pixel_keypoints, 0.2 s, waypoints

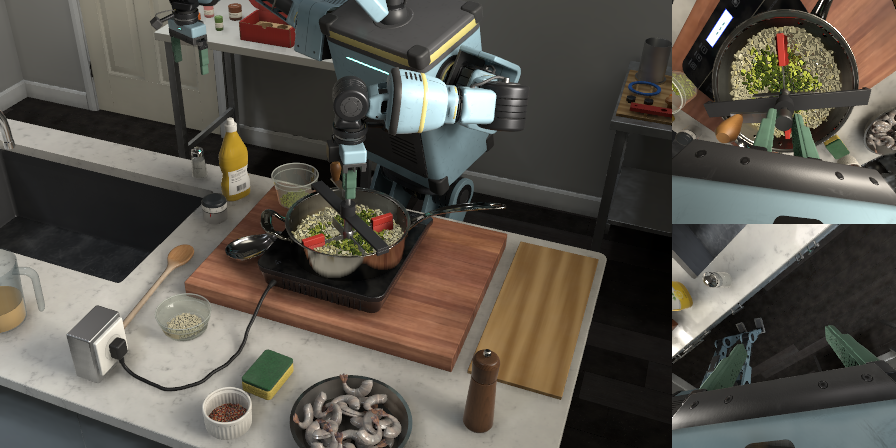R -399 -442 2236, 0 82 57, -70 -40 59, 110. L 27 -73 1695, -1 81 58, 18 57 -80, 23. Base. Camera 1152, 0 -82 -57

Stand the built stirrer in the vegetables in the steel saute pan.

R351197499 L513381504513459509512451499 B500500500
